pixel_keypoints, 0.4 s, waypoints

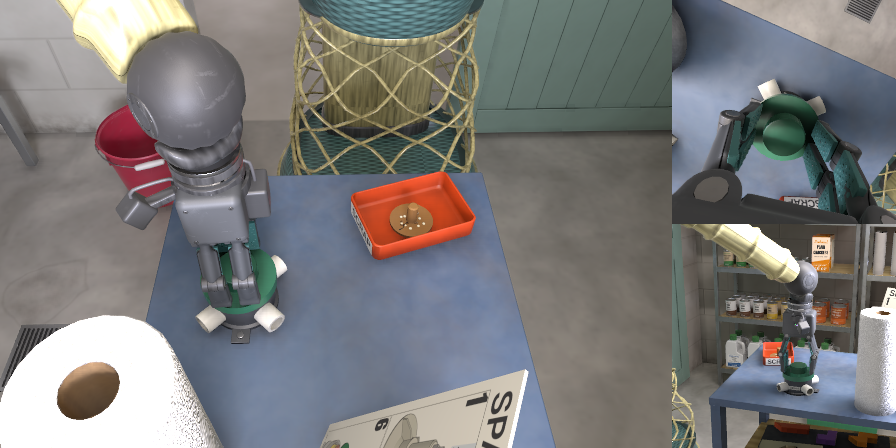R -110 45 589, 1 63 77, -10 -77 63, 62. Camera 555, 0 -64 -77

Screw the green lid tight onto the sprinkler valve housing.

R374389449399582426389477463
